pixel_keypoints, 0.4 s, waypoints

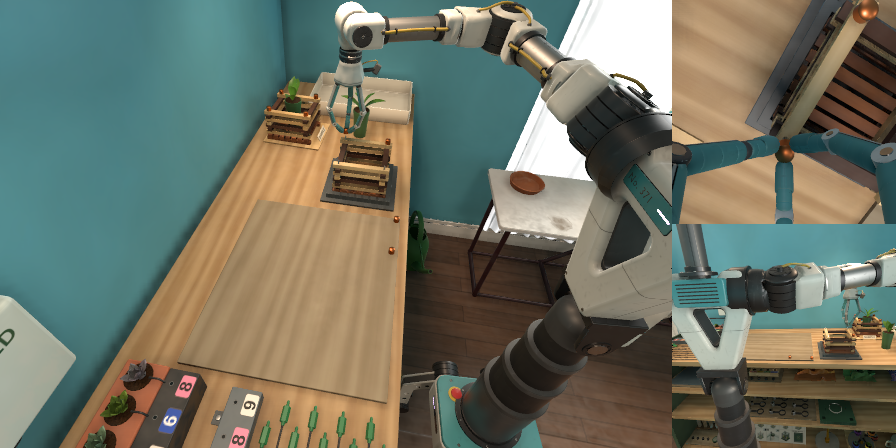R 31 -289 1089, -3 70 71, -18 70 -70, 11, tips 0 -11 199, 11 6 199, -11 7 199. Base. Camera 721, 3 -70 -71

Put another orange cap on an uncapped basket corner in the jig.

R511305508510359504508364512t500506498i491496497m509494497 B500499500
